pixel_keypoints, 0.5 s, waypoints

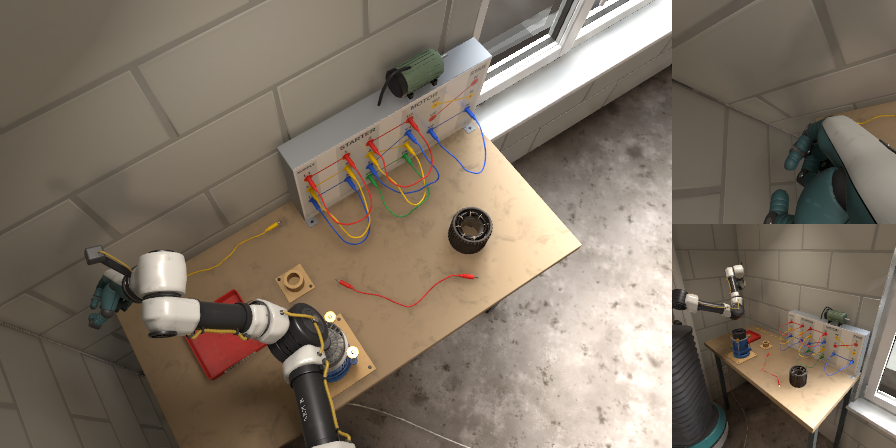R -446 168 1008, -63 75 22, -31 -50 81, 11, tips 18 29 106, 17 66 107, 6 43 75, -10 41 66, -21 39 60. Base. Camera 1418, -5 -39 -92

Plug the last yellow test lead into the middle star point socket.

R287557637273621669276602666t499500500i500501500m500500500r500500501l501500500 B500500500
